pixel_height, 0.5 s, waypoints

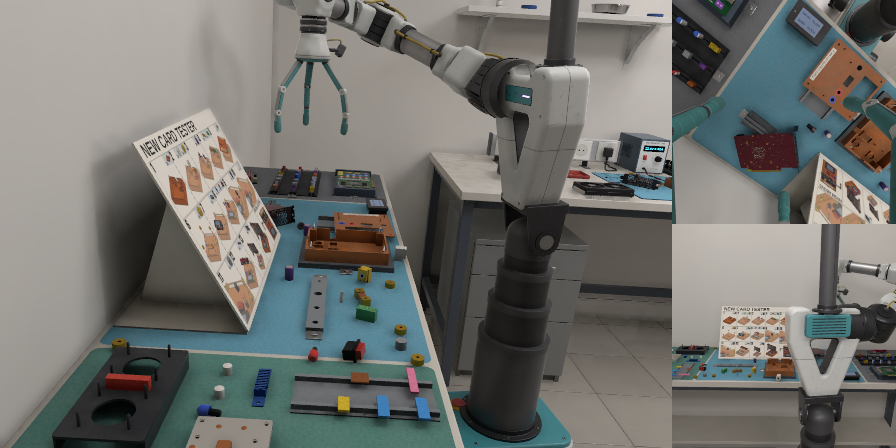R -51 180 1283, 0 100 0, 15 0 -99, 155, tips 0 -84 200, 73 42 200, -73 42 200. Base. Camera 398, 2 31 95, 100 -6 0

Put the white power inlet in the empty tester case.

R307149163500500500460t500522500i482489500m518489500
